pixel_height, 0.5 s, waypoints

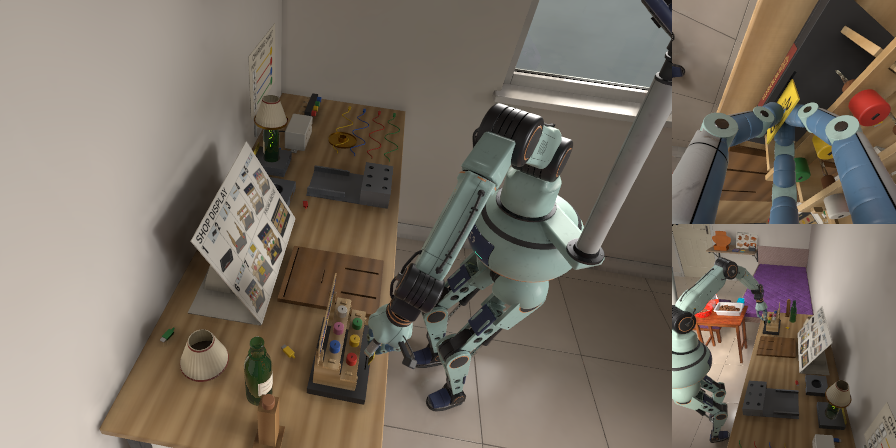R 165 892 594, -20 98 10, -96 -21 16, 0, tips 0 -9 147, 6 4 147, -6 4 147. Base. Camera 971, 6 66 75, 100 -9 0

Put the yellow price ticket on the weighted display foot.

R372349073500499503500t500510495i489493493m510493494 B500500500
